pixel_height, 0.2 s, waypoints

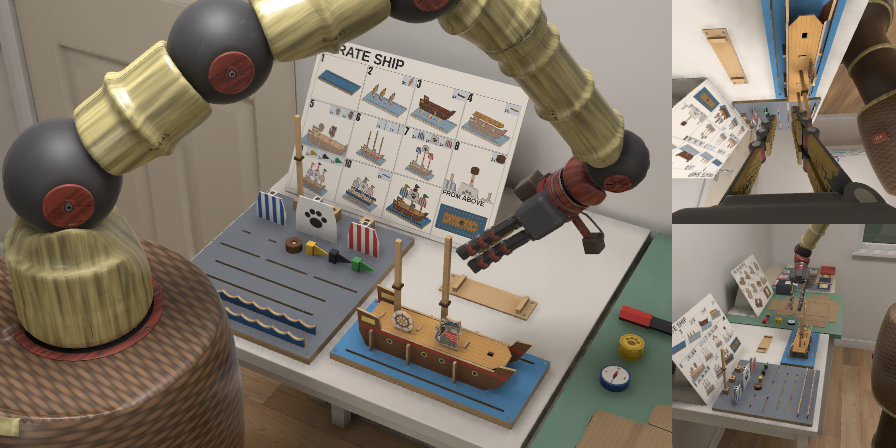R 195 1011 1309, -56 76 32, -51 -1 -86, 24. Base. Camera 1207, -1 59 81, 100 2 0

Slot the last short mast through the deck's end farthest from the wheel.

R457225198500500500500 B500500500
